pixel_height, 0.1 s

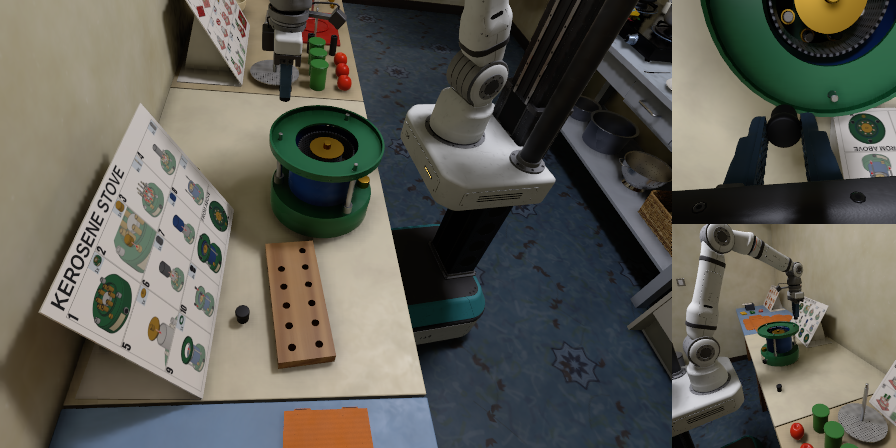R -43 452 769, 0 100 1, 9 1 -100, 24. Base. Camera 722, 9 73 67, 99 -13 0

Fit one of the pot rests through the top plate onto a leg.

R281099264499501500476 B500500500
